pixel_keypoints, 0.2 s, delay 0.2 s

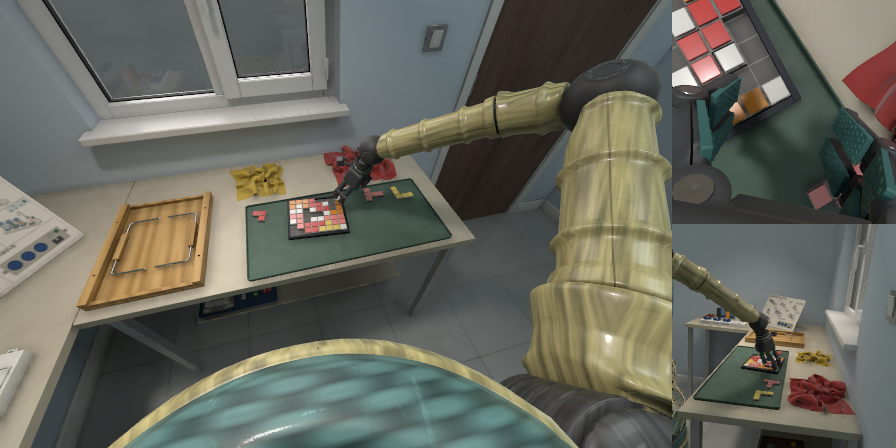R 37 -124 960, -33 43 84, 58 -61 54, 81. Camera 701, 0 -66 -75

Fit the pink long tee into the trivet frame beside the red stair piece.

R537420511515449535541438508
